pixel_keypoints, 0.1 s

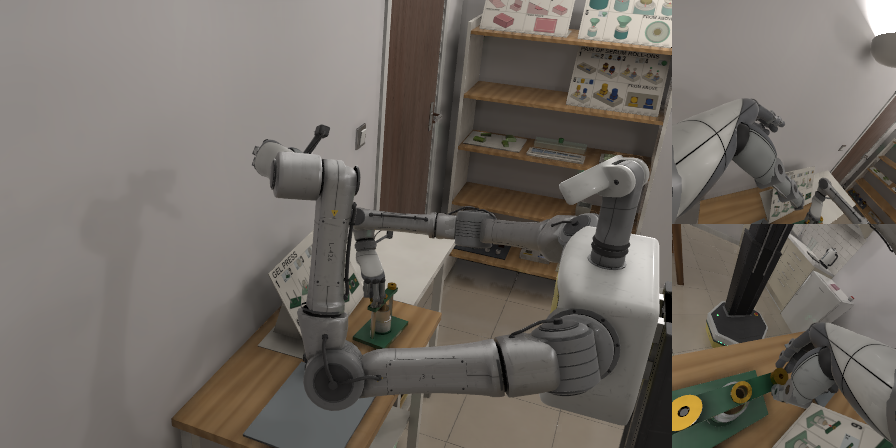R 114 224 2035, -2 90 44, 22 43 -88, 26, tips 15 29 134, 25 70 136, 7 72 135, -11 44 71. L -75 -122 1342, 38 6 92, 85 38 -37, 104, tips 9 10 133, 25 -112 135, 7 -113 135, -11 -113 131. Base. Camera 1252, 3 -90 -44

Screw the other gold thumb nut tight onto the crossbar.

R539558500537606499537616502t499500500i500499500m500501500r500500500 L433392500487422500436390500 B500500500
